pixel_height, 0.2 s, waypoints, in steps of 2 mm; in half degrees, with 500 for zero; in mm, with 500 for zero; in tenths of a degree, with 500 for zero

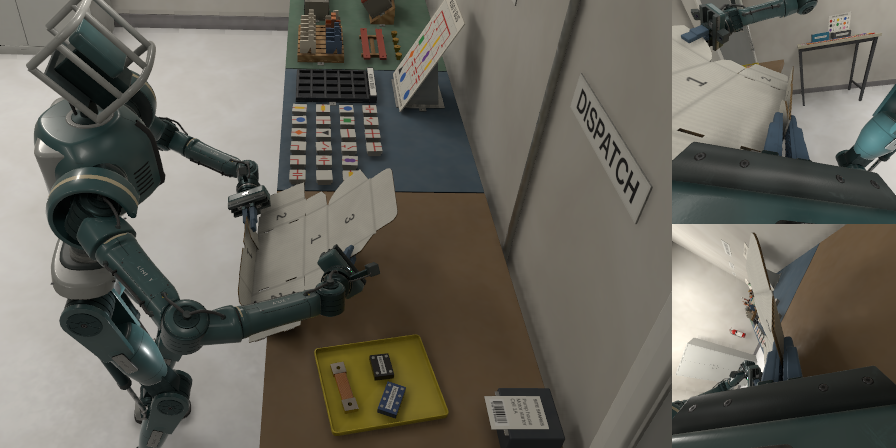R 71 1076 1140, 23 25 94, 64 69 -34, 2. L -190 1200 1359, 13 14 -98, -93 37 -7, 6. Base. Camera 2125, 2 66 75, 100 -3 0

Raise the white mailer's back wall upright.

R338249527503496469498 L252223469500500521494 B500501500
